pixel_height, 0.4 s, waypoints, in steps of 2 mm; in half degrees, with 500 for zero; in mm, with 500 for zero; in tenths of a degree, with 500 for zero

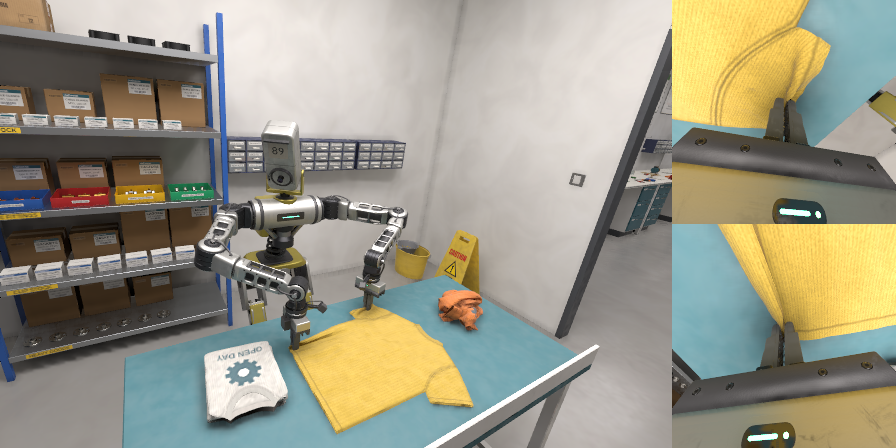R -75 739 865, 0 100 0, 49 0 -87, 4. L 183 738 1109, 0 100 0, -76 0 65, 4. Base. Camera 1555, 3 34 94, 100 -8 0

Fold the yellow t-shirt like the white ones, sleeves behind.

R290335412500500500502 L362299413500500500502 B500500500
